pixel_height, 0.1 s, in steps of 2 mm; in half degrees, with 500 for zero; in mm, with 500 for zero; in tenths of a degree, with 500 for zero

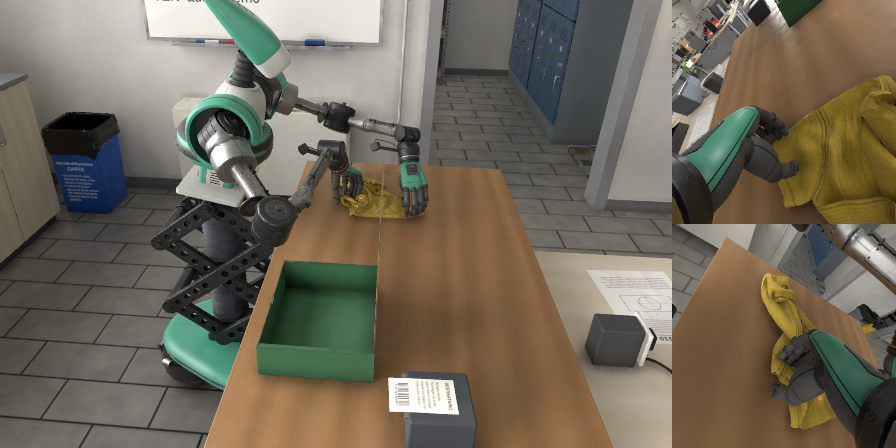R 23 766 1525, -1 100 -1, 46 1 89, 41, tips 15 19 125, 21 75 125, 4 75 126, -13 75 122, -28 77 109. L 219 780 1477, 1 100 0, -12 0 99, 44, tips 15 -17 125, 21 -76 125, 4 -76 125, -13 -77 122, -28 -79 110. Base. Camera 1597, 0 49 87, 100 -1 0

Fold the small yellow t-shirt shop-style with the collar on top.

R341196415500500500499t500500500i500500500m500500500r500500500l500500500 L405208407500500500501t500500500i500501500m500501500r500501500l500499500 B500500500
